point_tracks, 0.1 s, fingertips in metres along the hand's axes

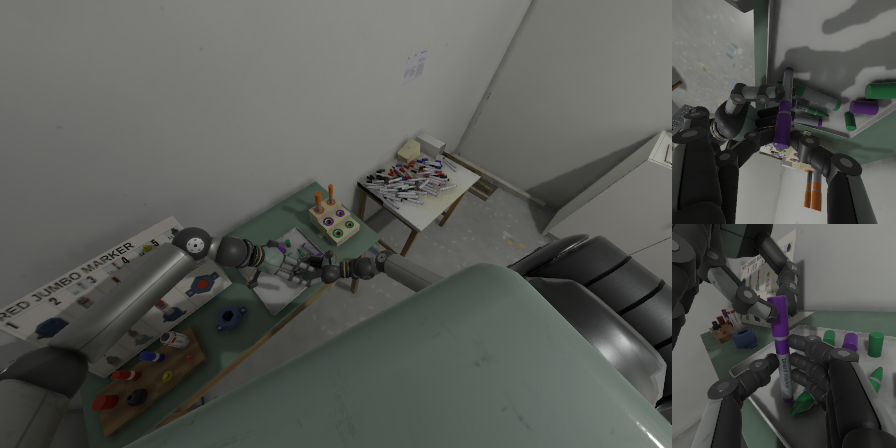R -130 167 783, -100 6 5, -1 -71 70, 9, tips 0 -14 144, 23 12 146, 0 13 146, -23 13 146. L -147 125 737, 46 26 85, -74 -42 53, 11, tips 0 13 143, 23 -87 141, 0 -15 145, -23 -84 143. Base. Camera 806, 0 -57 -82
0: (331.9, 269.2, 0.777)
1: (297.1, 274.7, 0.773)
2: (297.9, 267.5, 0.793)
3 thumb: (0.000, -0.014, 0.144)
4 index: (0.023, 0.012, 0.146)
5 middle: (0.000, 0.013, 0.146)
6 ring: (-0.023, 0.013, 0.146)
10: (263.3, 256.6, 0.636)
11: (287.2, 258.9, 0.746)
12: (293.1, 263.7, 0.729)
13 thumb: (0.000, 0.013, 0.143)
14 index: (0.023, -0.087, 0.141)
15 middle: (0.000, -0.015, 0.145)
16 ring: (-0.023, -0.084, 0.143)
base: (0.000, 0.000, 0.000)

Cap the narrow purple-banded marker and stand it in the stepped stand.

0: (331.8, 269.2, 0.778)
1: (297.2, 273.6, 0.778)
2: (297.8, 268.7, 0.792)
3 thumb: (0.000, 0.010, 0.131)
4 index: (0.023, -0.002, 0.139)
5 middle: (0.000, -0.001, 0.140)
6 ring: (-0.023, -0.002, 0.139)
10: (263.1, 255.6, 0.633)
11: (287.9, 259.2, 0.741)
12: (291.9, 262.4, 0.730)
13 thumb: (0.000, -0.011, 0.130)
15 middle: (0.000, 0.025, 0.120)
16 ring: (-0.023, -0.089, 0.140)
